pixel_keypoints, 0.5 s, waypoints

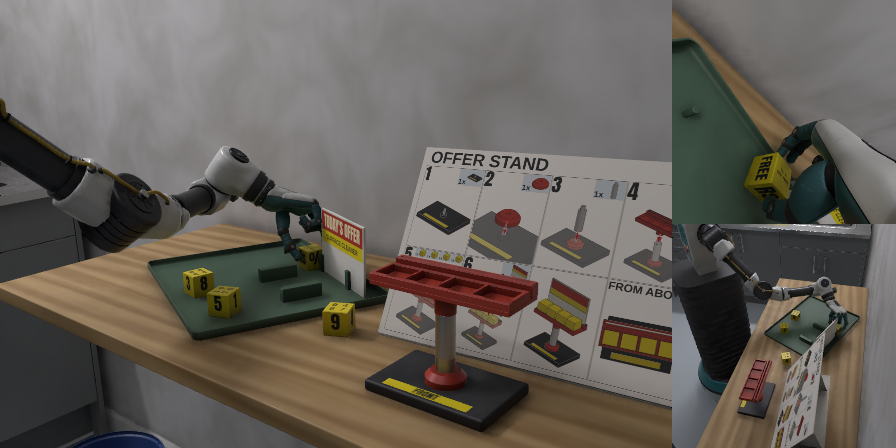R -48 49 1364, 36 93 -10, 87 -30 40, 49, tips 15 15 124, 24 79 125, 6 79 126, -10 40 66, -21 39 60. Base. Camera 424, -4 -97 -25

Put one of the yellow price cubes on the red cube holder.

R453455501461547503488532500t500505500i500495500m500495500r499500499l500500500 B500500500
